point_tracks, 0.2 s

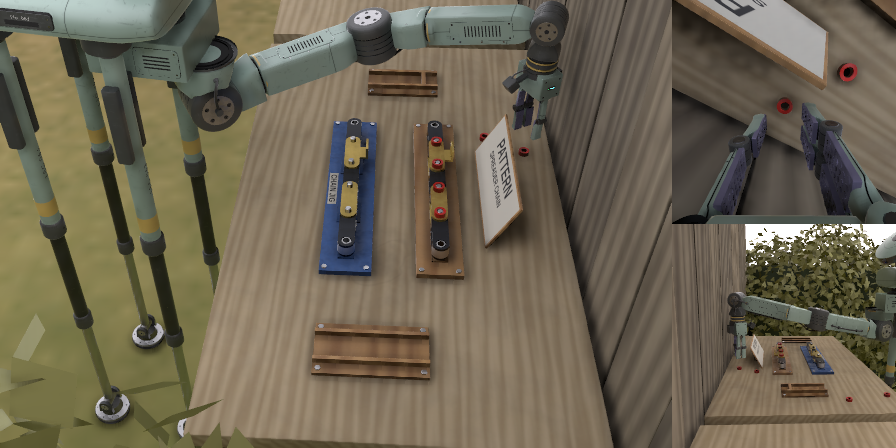R 419 -213 1762, 0 73 68, -45 -61 66, 37. Base. Camera 1125, -1 -73 -68
0: (537.8, 77.3, 1.681)
1: (536.6, 131.7, 1.743)
2: (520.6, 117.7, 1.781)
base: (0.000, 0.000, 0.000)

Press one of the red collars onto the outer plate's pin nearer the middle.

0: (535.5, 88.7, 1.700)
1: (534.5, 142.2, 1.762)
2: (518.7, 128.1, 1.800)
